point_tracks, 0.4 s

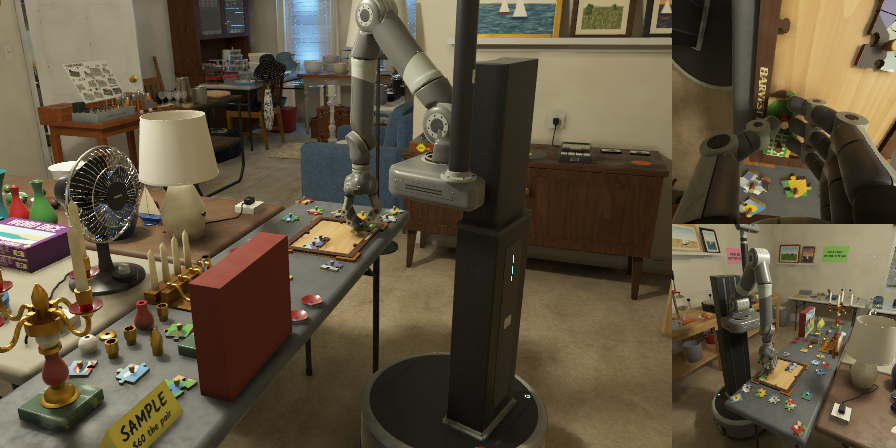R 86 -8 1997, 2 94 34, -97 -7 25, 9, tips 0 -17 175, 30 12 177, 0 16 178, -30 14 177. Base. Camera 722, -2 -94 -34
0: (360.1, 186.8, 1.957)
1: (364.5, 220.9, 1.993)
2: (356.2, 220.3, 2.001)
3: (0.000, -0.017, 0.175)
4: (0.030, 0.012, 0.177)
5: (0.000, 0.016, 0.178)
6: (-0.030, 0.014, 0.177)
base: (0.000, 0.000, 0.000)

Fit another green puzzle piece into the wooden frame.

0: (361.2, 188.3, 1.957)
1: (364.2, 222.3, 1.995)
2: (356.7, 221.6, 2.002)
3: (0.000, -0.016, 0.175)
5: (0.000, 0.014, 0.177)
6: (-0.030, 0.013, 0.177)
